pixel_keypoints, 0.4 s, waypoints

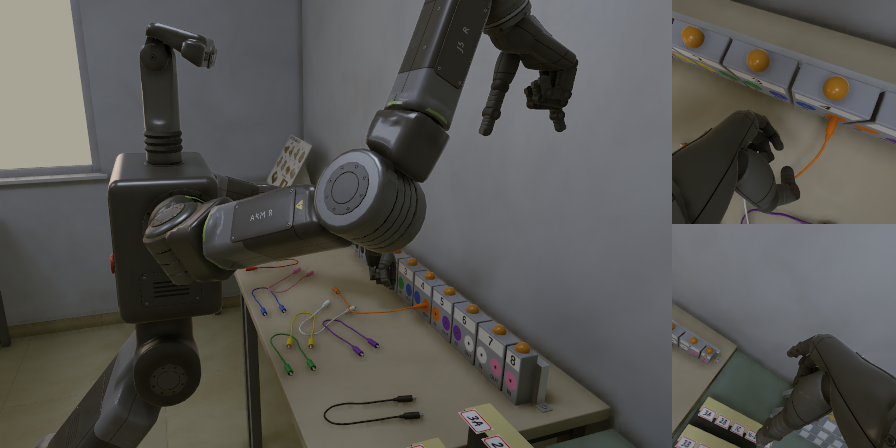R 250 -131 692, 0 95 30, 94 -10 31, 72, tips 15 -12 123, 15 106 124, 6 44 74, -10 40 66, -21 39 60. L 138 173 1360, 3 94 -33, -31 -30 -90, 12, tips 18 -27 106, 17 -66 107, 6 -43 74, -10 -40 66, -21 -39 60. Base. Camera 652, 1 -95 -30

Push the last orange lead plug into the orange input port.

R697207500658353501713349499t500500500i500500500m500500501r500500501l500499501 L552526506537588516548593512t500500500i501499500m500500500r500500499l500500499 B500500500
